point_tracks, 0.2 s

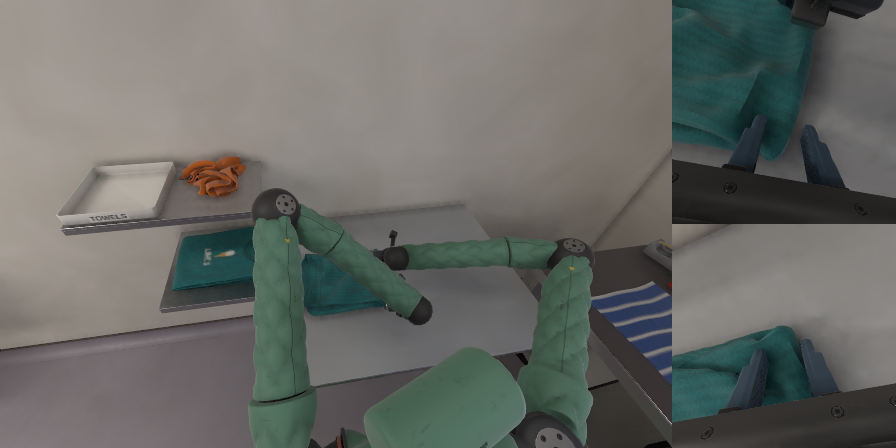R 168 128 1261, -19 5 98, 98 0 19, 35. L 200 263 1113, -19 6 98, 98 -1 19, 38. Base. Camera 966, 2 -74 -67
0: (386.7, 255.8, 1.143)
1: (369.7, 254.4, 1.255)
2: (382.7, 254.1, 1.266)
10: (404.0, 302.7, 0.995)
11: (398.0, 295.7, 1.118)
12: (382.8, 296.6, 1.107)
base: (0.000, 0.000, 0.000)

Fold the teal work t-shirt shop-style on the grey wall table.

0: (386.6, 256.0, 1.143)
1: (369.4, 254.6, 1.255)
2: (383.1, 254.3, 1.266)
10: (403.9, 302.6, 0.996)
11: (397.9, 295.6, 1.119)
12: (382.7, 296.5, 1.108)
